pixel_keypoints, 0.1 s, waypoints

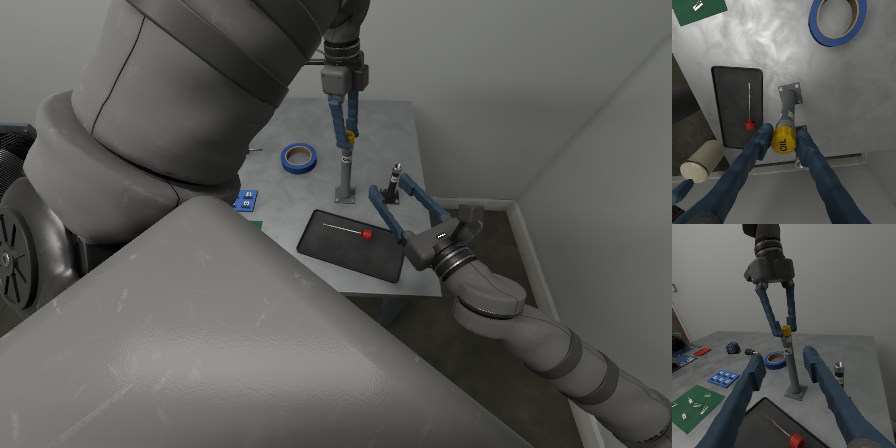R 104 -66 529, -44 -71 55, 90 -37 24, 52. L 26 -199 627, 9 61 78, 43 -73 53, 30. Camera 651, 0 -52 -85

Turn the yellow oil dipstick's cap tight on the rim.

R592516499537457500569438500 L507288498519357501502378497
